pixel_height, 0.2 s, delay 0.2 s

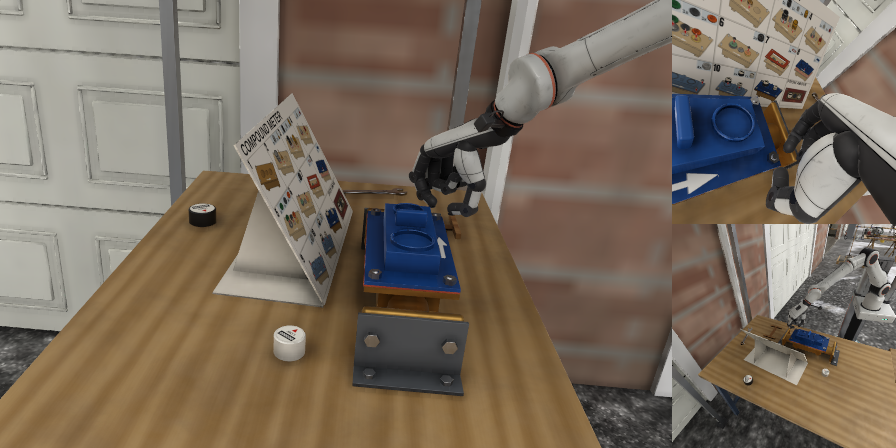R 219 394 986, 1 100 0, -66 1 75, 13, tips 25 42 154, 24 92 156, 9 61 105, -14 57 94, -30 55 84. Base. Camera 516, 2 40 92, 100 -6 0

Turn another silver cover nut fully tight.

R441210121504482504501t499500500i500500500m500500500r500500500l500500500 B500500500
